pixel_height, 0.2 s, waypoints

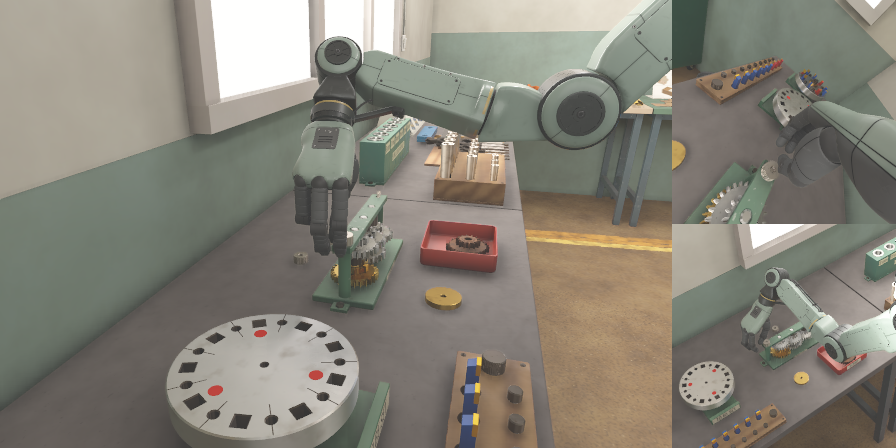R -3 273 639, 0 100 -1, -21 -1 -98, 13, tips 17 51 142, 31 83 150, 8 84 150, -13 48 80. Base. Camera 395, 0 37 93, 100 1 0

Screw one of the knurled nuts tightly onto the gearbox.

R352239122500503499539t495459506m500501500r500500500 B500500499
